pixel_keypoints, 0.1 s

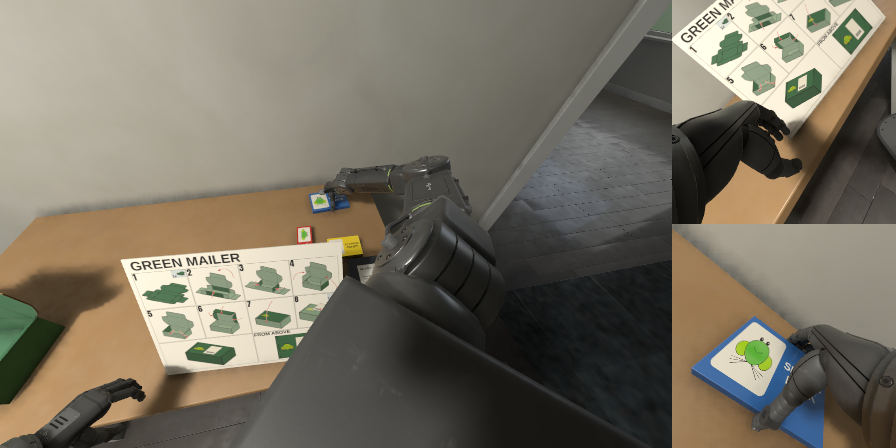R -27 -97 908, -15 64 75, -25 -76 60, 81, tips 14 -19 99, 18 95 101, 4 94 103, -11 94 100, -24 87 86. L -394 356 423, 13 60 79, -27 79 -55, 36, tips 13 -15 104, 18 -63 105, 4 -63 105, -11 -64 102, -23 -66 92. Base. Head -57 49. Camera 629, 0 -66 -75

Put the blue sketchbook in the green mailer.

R496422484495471484490445486t498504501i500490504m500494501r500496501l500500500 L222788500281804504302754497t500500500i499500500m500500500r500501500l500500500
